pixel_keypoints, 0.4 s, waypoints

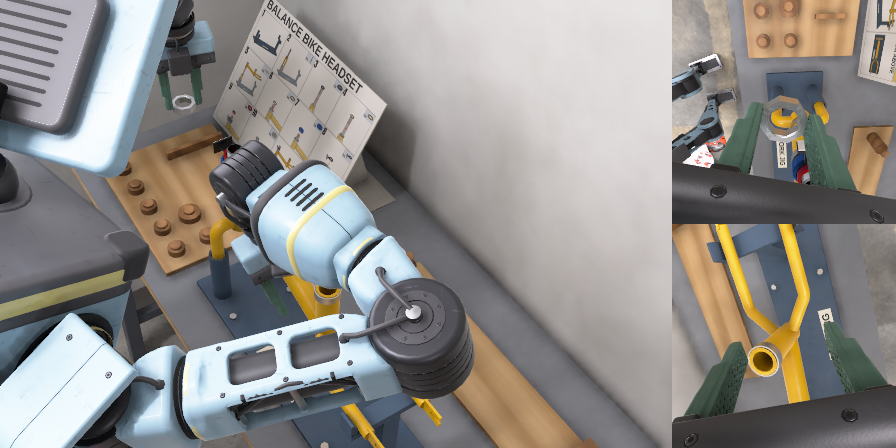R -42 91 1208, 30 70 65, -85 50 -14, 65. L -243 -200 1425, -1 68 73, 95 -22 21, 35. Base. Camera 1276, 2 -69 -73

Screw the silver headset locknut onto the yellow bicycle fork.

R437507500495575500441623500 L381255470401343473374357469 B500500500
